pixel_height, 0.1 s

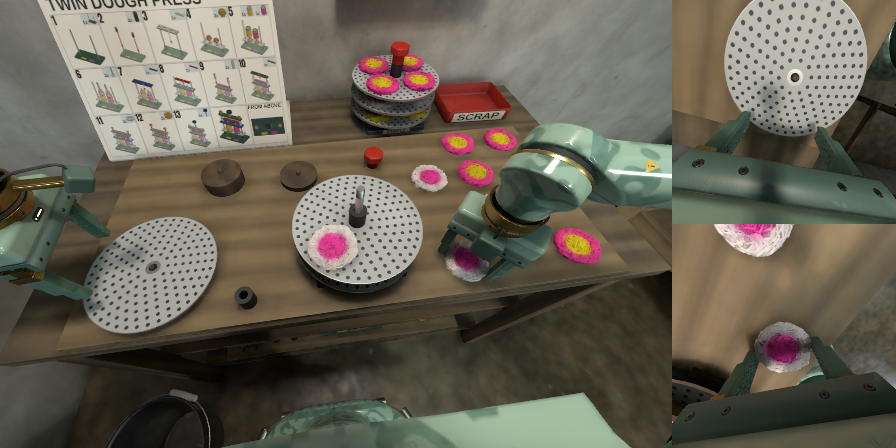R 223 403 198, 0 100 0, 79 0 -61, 73. L -363 350 171, 1 100 0, 21 0 -98, 90. Base. Head -7 56. Camera 429, 0 83 56, 100 0 0

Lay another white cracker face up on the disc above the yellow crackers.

R467258026500500500497 L066262071500508501500 B500500500
